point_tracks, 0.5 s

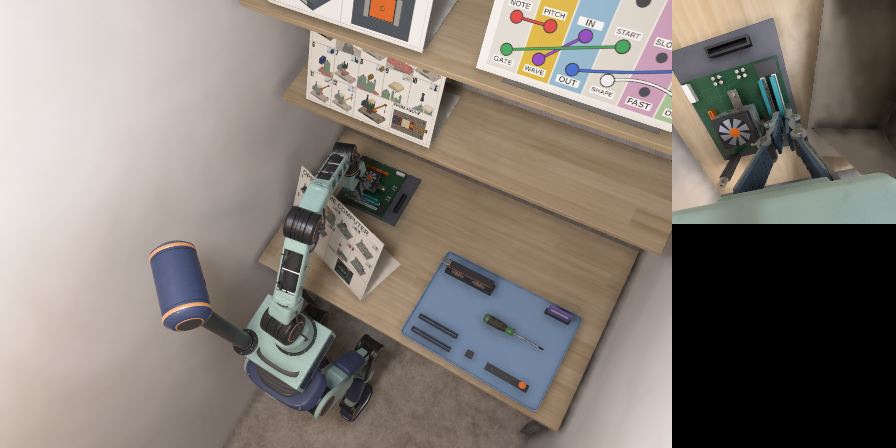R 81 -110 1950, 19 42 89, -52 81 -27, 6. Base. Camera 1800, -19 -41 -89
0: (351.8, 176.9, 1.844)
1: (358.8, 190.3, 1.954)
2: (355.2, 195.9, 1.947)
base: (0.000, 0.000, 0.000)

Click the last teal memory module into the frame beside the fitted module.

0: (352.0, 177.8, 1.850)
1: (358.6, 191.5, 1.960)
2: (355.8, 195.8, 1.954)
